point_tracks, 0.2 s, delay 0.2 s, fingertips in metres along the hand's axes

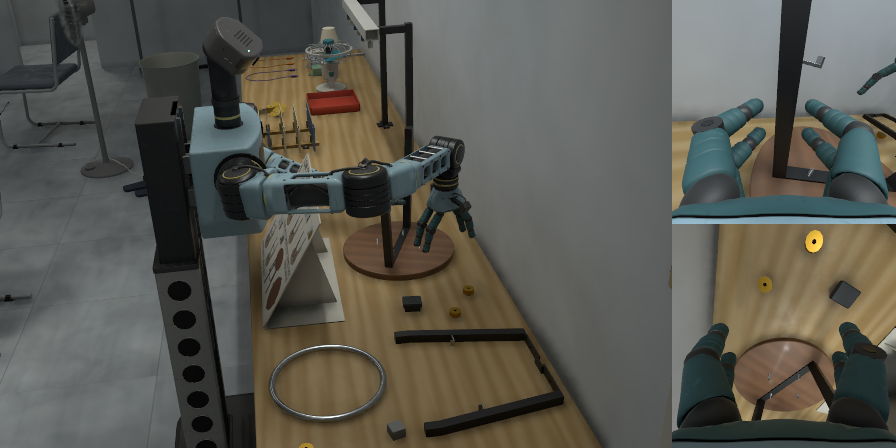R 262 31 1837, 5 89 46, -88 25 -39, 112, tips 19 -66 131, 19 66 131, -19 66 131, -19 -66 131. L 189 -85 2131, 95 10 -30, -32 23 -92, 43, tips 18 30 131, 19 -29 131, -19 -29 131, -19 29 131. Base. Camera 1025, -5 -89 -46
0: (444.5, 190.8, 1.782)
1: (466.2, 229.0, 1.862)
2: (420.8, 243.3, 1.811)
3 thumb: (0.019, -0.066, 0.131)
4 index: (0.019, 0.066, 0.131)
5 middle: (-0.019, 0.066, 0.131)
6 ring: (-0.019, -0.066, 0.131)
10: (361.7, 189.1, 2.167)
11: (400.2, 194.8, 2.102)
12: (405.5, 190.6, 2.159)
13 thumb: (0.018, 0.030, 0.131)
14 index: (0.019, -0.029, 0.131)
15 middle: (-0.019, -0.029, 0.131)
16 ring: (-0.019, 0.029, 0.131)
base: (0.000, 0.000, 0.000)

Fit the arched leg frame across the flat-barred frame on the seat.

0: (444.3, 190.7, 1.782)
1: (466.0, 228.9, 1.862)
2: (420.7, 243.2, 1.811)
10: (344.8, 187.6, 2.182)
11: (382.5, 193.5, 2.116)
12: (388.4, 189.0, 2.175)
14 index: (0.019, -0.030, 0.131)
15 middle: (-0.019, -0.030, 0.131)
16 ring: (-0.019, 0.030, 0.131)
